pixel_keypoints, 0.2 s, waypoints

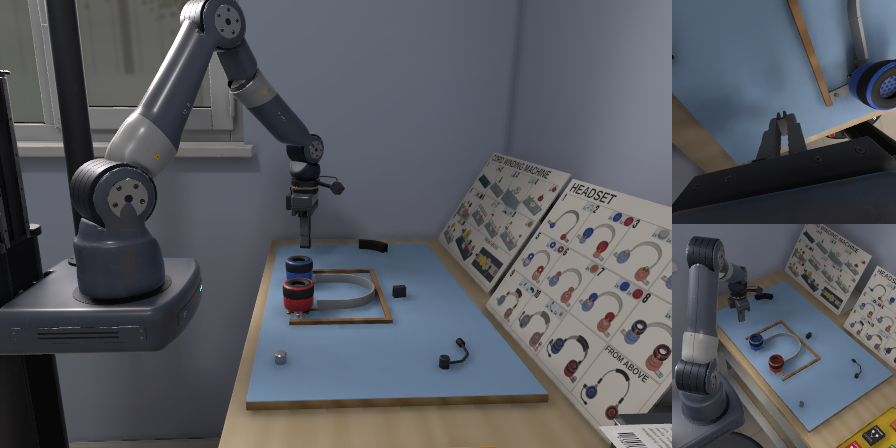R -75 39 1183, -1 97 25, -11 25 -96, 12. Base. Camera 409, 1 -97 -25

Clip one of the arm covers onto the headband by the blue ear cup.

R476457459477530455476533464 B500501500
